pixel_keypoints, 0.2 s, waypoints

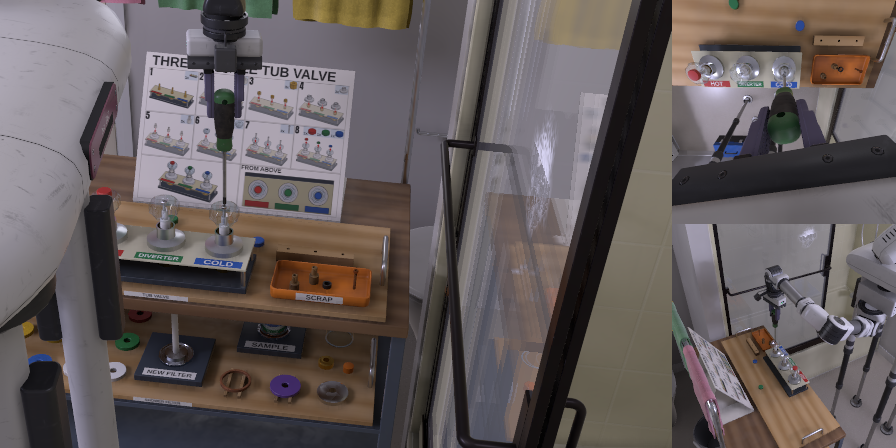R -175 -181 1303, -7 86 51, 98 -2 17, 31. Base. Camera 1700, 7 -85 -52

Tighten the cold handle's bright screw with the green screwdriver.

R388217500377332494399324505 B500500500
